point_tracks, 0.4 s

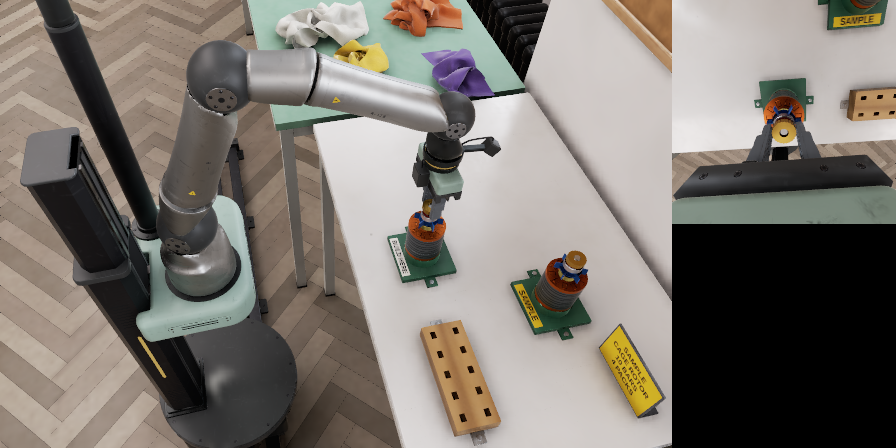R 185 -36 1046, 0 62 79, 23 77 -60, 33. Base. Camera 976, 0 -61 -79
0: (440.1, 160.3, 0.951)
1: (426.2, 194.1, 1.062)
2: (435.4, 214.5, 1.030)
base: (0.000, 0.000, 0.000)

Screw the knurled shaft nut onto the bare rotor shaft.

0: (440.0, 159.9, 0.952)
1: (425.1, 191.4, 1.066)
2: (436.4, 216.6, 1.027)
